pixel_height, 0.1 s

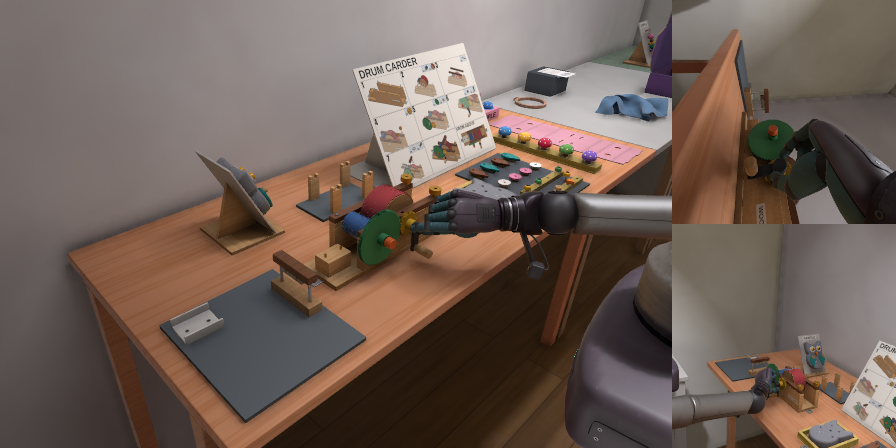R 159 488 794, -76 44 47, -64 -50 -58, 13, tips 16 26 124, 16 64 125, 7 45 62, -10 43 56, -22 41 51. Base. Camera 556, 0 52 86, 100 0 0

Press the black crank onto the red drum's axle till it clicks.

R430228076500500500508t499495500i499506500m500499506r500499504l500499503
